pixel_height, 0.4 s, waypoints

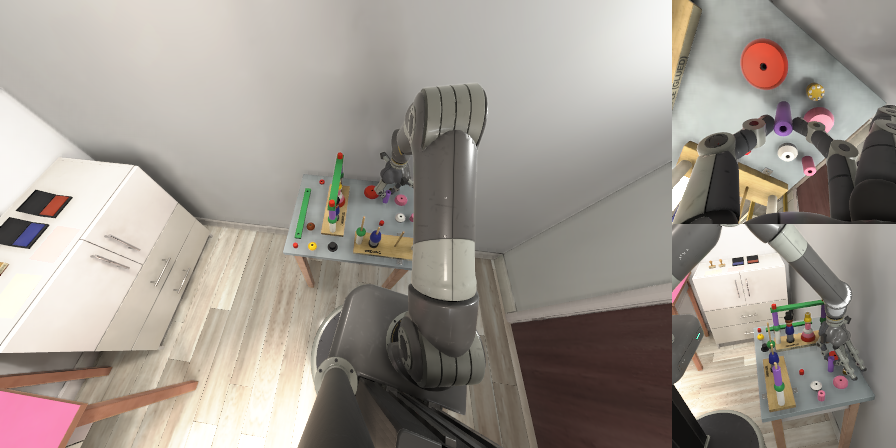R 230 797 593, 0 100 0, 91 0 41, 21, tips 0 -24 176, 30 121 161, 0 20 178, -30 122 159. Camera 870, 0 88 48, 100 0 0

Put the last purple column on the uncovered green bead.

R388187116500500500484t500511496i500489509m500483493r500488510
